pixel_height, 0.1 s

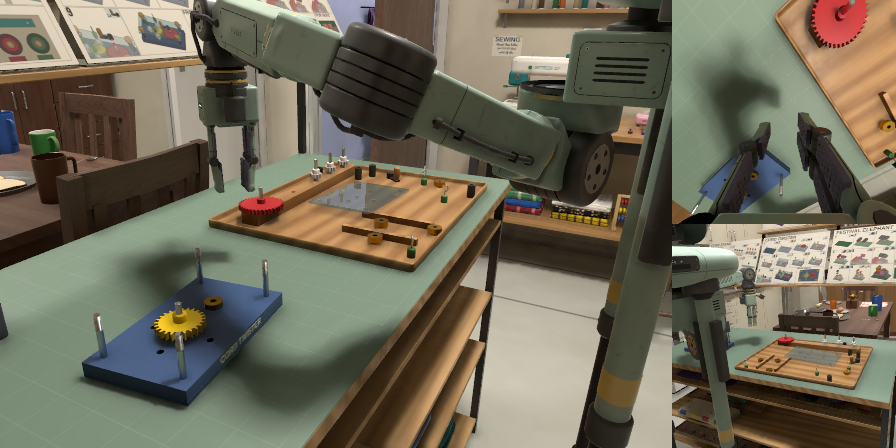R -166 242 825, 0 100 -1, 91 0 41, 34. Base. Camera 384, 0 36 93, 100 0 0

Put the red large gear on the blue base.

R241170142501501500500 B500500500
